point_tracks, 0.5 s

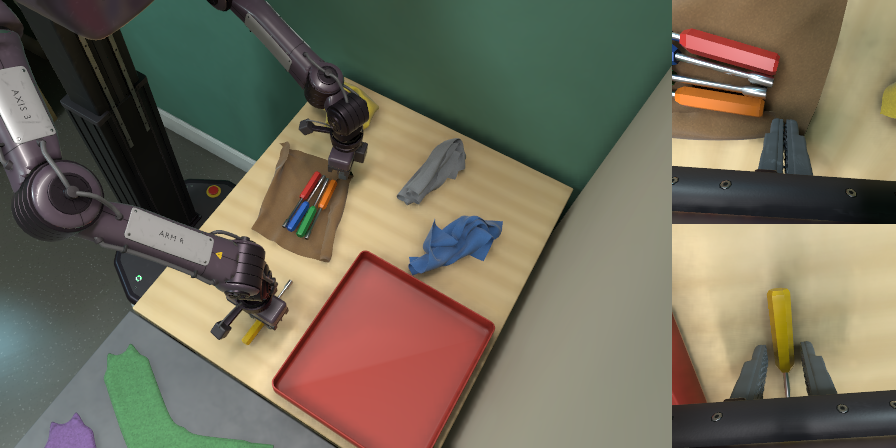R -147 188 1195, 1 45 89, -84 -48 24, 31. L 19 -117 1360, -2 48 88, 29 -83 47, 2. Base. Camera 1957, 2 -48 -88
0: (253.9, 296.5, 1.088)
1: (272.0, 323.3, 1.189)
2: (251.1, 310.0, 1.202)
10: (345.2, 140.1, 1.255)
11: (344.5, 168.1, 1.365)
12: (341.8, 175.7, 1.355)
base: (0.000, 0.000, 0.000)

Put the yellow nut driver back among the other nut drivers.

0: (254.0, 296.9, 1.087)
1: (267.7, 320.7, 1.191)
2: (255.6, 313.0, 1.199)
10: (346.0, 137.3, 1.247)
11: (345.1, 166.0, 1.357)
12: (342.6, 173.0, 1.347)
